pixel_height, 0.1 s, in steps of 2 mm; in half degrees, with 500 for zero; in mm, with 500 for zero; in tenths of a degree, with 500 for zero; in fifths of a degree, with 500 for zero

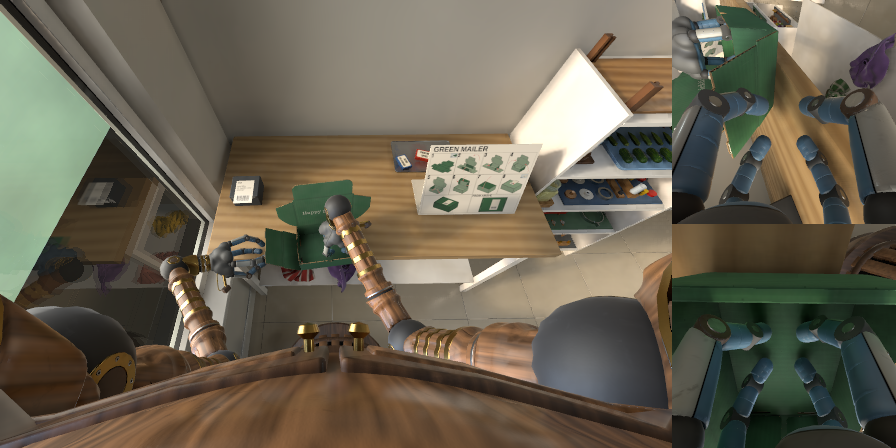R 6 962 417, 0 100 0, -59 0 -81, 46, tips 0 -33 178, 33 0 178, 0 33 178, -33 0 178. L -288 939 366, 84 42 34, -1 64 -77, 56, tips 0 38 179, 38 0 179, 0 -38 180, -37 0 179. Base. Head -1 62. Camera 1835, 0 88 47, 100 0 0

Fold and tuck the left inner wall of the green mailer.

R337244433500501500484t500510495i485500493m500486493r514500493 L262252454501502500499i500499500m500500500r500500500 B500500500 E501500
